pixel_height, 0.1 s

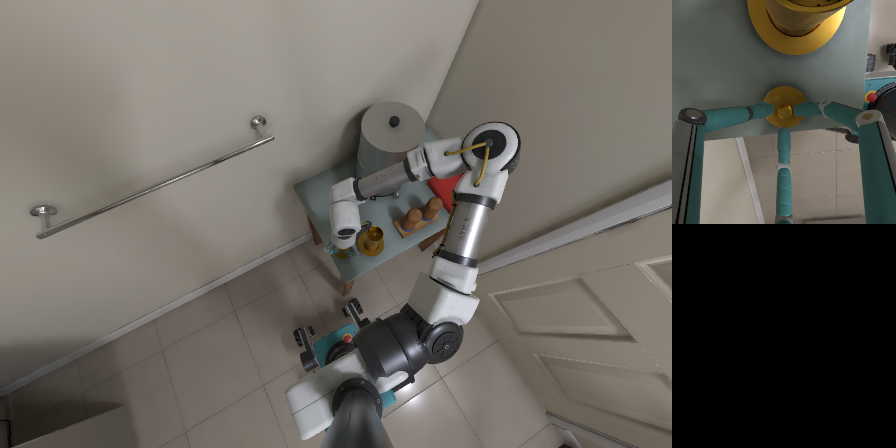R 21 941 263, -1 100 0, -14 0 -99, 26, tips 0 -20 199, 16 10 199, -16 10 199. Base. Camera 985, 0 93 36, 100 0 0

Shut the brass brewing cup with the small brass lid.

R341249030500500500501t500500500i501500500m499500500 B500500500
